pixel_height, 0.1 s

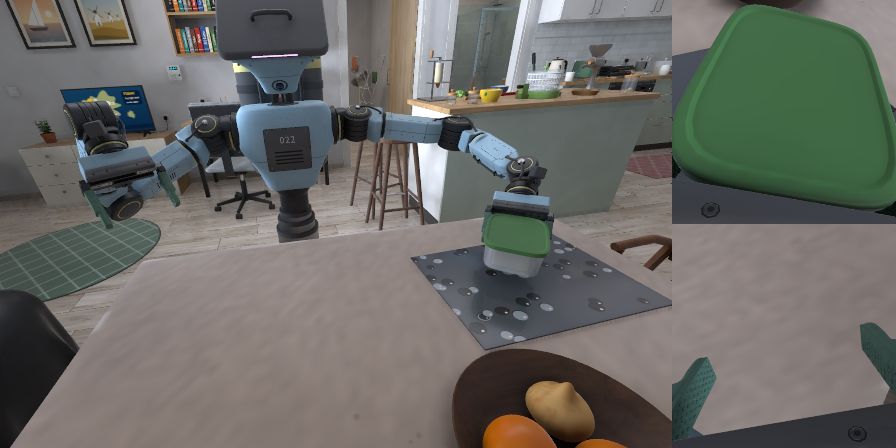R -382 227 531, 49 75 -45, -68 0 -74, 110. L 370 355 569, -43 45 -79, -88 1 48, 103. Camera 421, -2 46 89, 100 5 0

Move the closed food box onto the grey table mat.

R142209194 L527246058499490500494
